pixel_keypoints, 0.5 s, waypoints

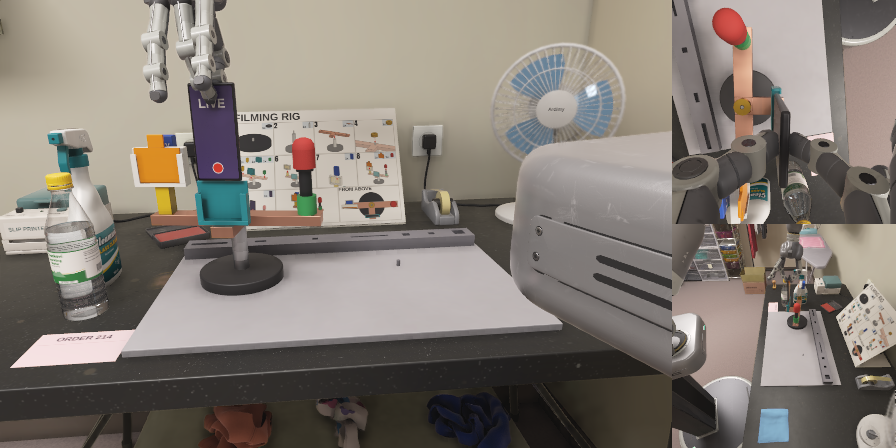R -175 -191 623, 16 97 21, -11 22 -97, 2, tips 0 -15 175, 30 103 174, 0 11 178, -30 94 177. Camera 330, -2 -95 -30

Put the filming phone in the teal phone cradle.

R356170506378307501373305508t500515493i500505496m500476487r500501499
